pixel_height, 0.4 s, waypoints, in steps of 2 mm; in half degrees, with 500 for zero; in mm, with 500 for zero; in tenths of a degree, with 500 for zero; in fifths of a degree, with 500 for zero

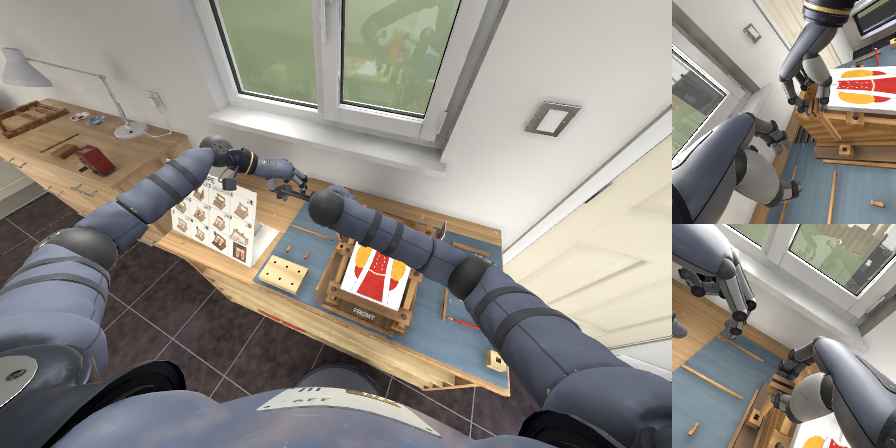R -17 494 430, -11 97 20, 34 -15 93, 12, tips 15 34 124, 23 62 125, 6 62 125, -10 43 55, -22 42 51. L -128 472 480, 26 96 7, -94 26 -22, 40, tips 15 -19 125, 24 -74 126, 6 -75 125, -10 -40 66, -21 -39 59. Base. Head 6 52. Camera 1558, 0 79 61, 100 0 0

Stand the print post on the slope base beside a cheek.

R328220510505502491488t503524490i498488496m499487494r500500500l500500500 L292193543500500500499t501500500i500500500r500500499l500500499 B500500500
